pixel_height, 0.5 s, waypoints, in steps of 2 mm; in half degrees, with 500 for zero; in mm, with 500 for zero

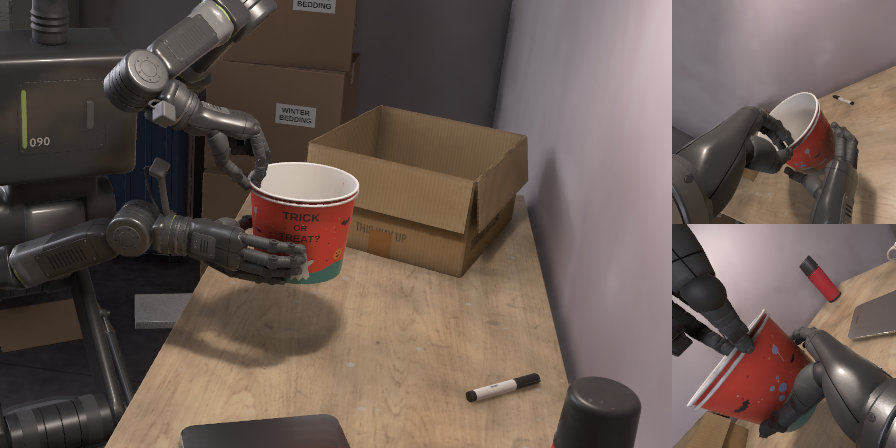R -39 556 1269, 86 6 51, 51 -1 -86, 96, tips 15 -27 114, 21 121 114, 4 122 115, -13 122 112, -29 118 91. L -88 472 1266, 34 94 10, -90 35 -27, 0, tips 15 -40 123, 24 -53 125, 6 -53 125, -10 -43 56, -22 -41 51. Camera 1556, 3 39 92, 100 -9 0

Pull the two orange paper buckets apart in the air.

R284232500500500500500t500499500i500499500m500499500r500500499l500500500 L250179542494500519500t502471485i495515492m499519488r500500500l500500500
